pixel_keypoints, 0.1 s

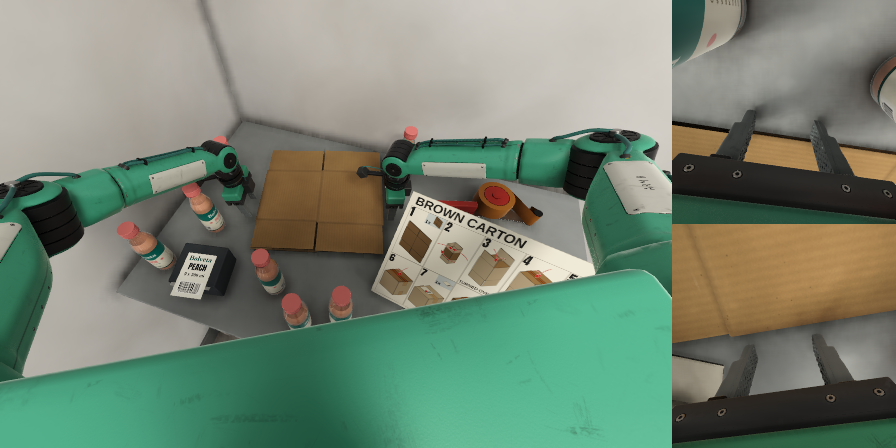R 166 -51 871, 5 52 85, 5 -86 52, 60. L -268 -61 891, 14 52 84, 6 -85 52, 60. Base. Head -10 58. Camera 748, 0 -52 -85

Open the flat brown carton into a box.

R558438504553491503552459503 L398436506417457505411488506 B500500500
